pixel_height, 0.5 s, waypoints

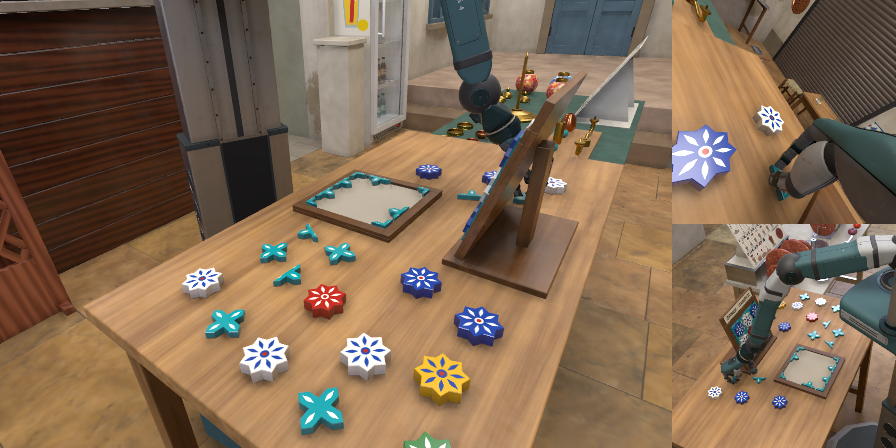R 383 376 774, 1 100 -4, 98 -2 -19, 0, tips 15 36 124, 17 56 126, 6 44 70. Base. Camera 392, -2 49 87, 100 4 0

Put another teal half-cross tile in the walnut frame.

R518174052502501500500t501504499i501496499m500500500 B500500500
